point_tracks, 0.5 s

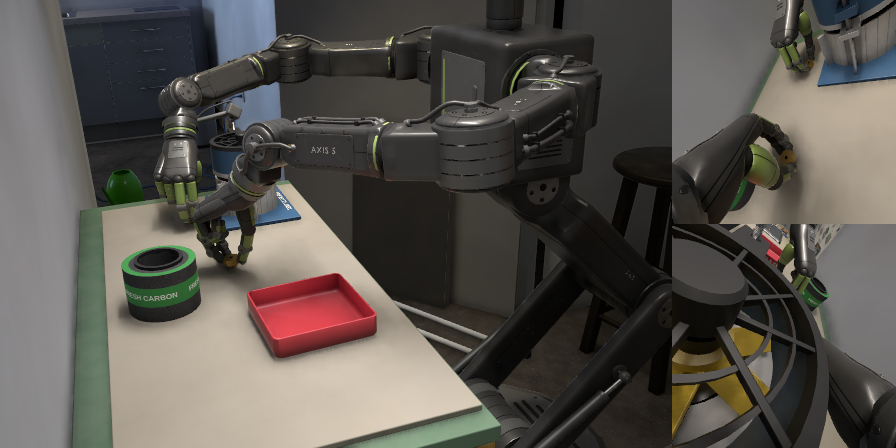R -268 -20 1289, 5 93 37, 4 37 -93, 18, tips 15 30 124, 23 64 125, 6 63 124, -10 43 56, -22 42 51. L -165 48 1091, 5 92 39, 89 14 -44, 18, tips 16 -30 124, 24 -62 125, 6 -63 125, -10 -43 56, -22 -42 51. Base. Camera 486, -4 -92 -38
0: (183.0, 150.3, 1.244)
1: (193.1, 208.9, 1.306)
2: (189.9, 216.2, 1.271)
3: (0.015, 0.030, 0.124)
4: (0.023, 0.064, 0.125)
5: (0.006, 0.063, 0.124)
6: (-0.010, 0.043, 0.056)
7: (-0.022, 0.042, 0.051)
10: (222.2, 181.9, 1.044)
11: (240.5, 255.4, 1.083)
12: (220.8, 251.6, 1.099)
13: (0.016, -0.030, 0.124)
14: (0.024, -0.062, 0.125)
15: (0.006, -0.063, 0.125)
16: (-0.010, -0.043, 0.056)
17: (-0.022, -0.042, 0.051)
base: (0.000, 0.000, 0.000)

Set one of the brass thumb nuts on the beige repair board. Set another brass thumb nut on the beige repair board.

0: (182.9, 150.9, 1.245)
1: (192.5, 210.8, 1.300)
2: (190.5, 215.3, 1.278)
3: (0.016, 0.040, 0.121)
4: (0.022, 0.059, 0.123)
5: (0.006, 0.058, 0.122)
6: (-0.011, 0.043, 0.056)
7: (-0.021, 0.041, 0.051)
10: (222.2, 184.6, 1.046)
11: (236.6, 257.2, 1.088)
12: (224.5, 254.8, 1.098)
13: (0.016, -0.040, 0.121)
14: (0.023, -0.058, 0.123)
15: (0.005, -0.058, 0.123)
16: (-0.010, -0.043, 0.055)
17: (-0.021, -0.042, 0.051)
